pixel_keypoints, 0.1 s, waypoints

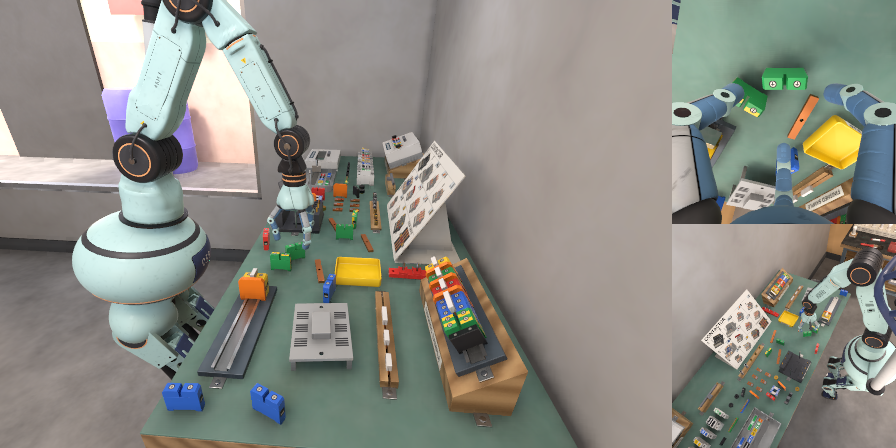R -105 32 888, -1 90 44, 100 1 0, 90, tips 0 -53 147, 46 26 146, -46 26 146. Base. Camera 1328, 1 -90 -44

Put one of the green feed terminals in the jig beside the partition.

R460471519446531517477531517t500512500i489494500m511494500 B500500499
